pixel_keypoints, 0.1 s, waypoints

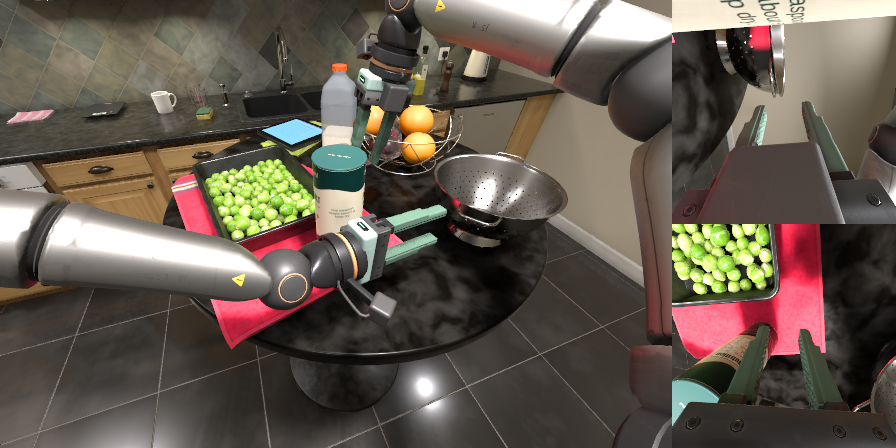R 51 -122 501, -20 72 66, 93 -9 37, 33. L 140 4 406, 87 -25 42, 5 -81 -59, 40. Camera 416, 0 -76 -65

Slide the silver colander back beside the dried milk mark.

R642317357594435375613423400 L512537451589475455579526459
